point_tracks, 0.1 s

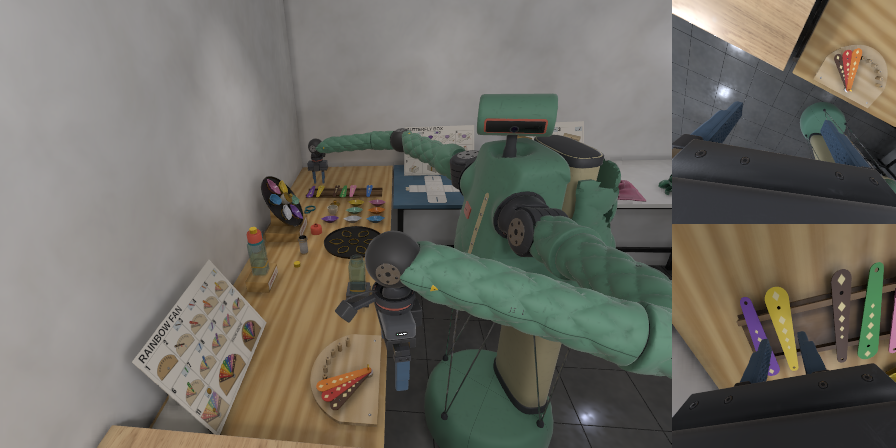R -97 -250 2291, 7 88 48, 99 0 -16, 38. L 104 237 707, 7 88 47, -9 -47 88, 110. Base. Camera 934, -7 -88 -47
0: (316.4, 160.5, 2.234)
1: (313.4, 180.2, 2.295)
2: (323.2, 180.0, 2.286)
10: (392.6, 302.7, 0.651)
11: (385.5, 329.4, 0.765)
12: (401.4, 384.7, 0.650)
base: (0.000, 0.000, 0.000)

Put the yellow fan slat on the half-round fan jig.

0: (316.5, 161.8, 2.237)
1: (313.6, 181.3, 2.299)
2: (323.3, 181.2, 2.290)
10: (392.8, 302.7, 0.651)
11: (385.5, 329.3, 0.765)
12: (401.5, 384.7, 0.650)
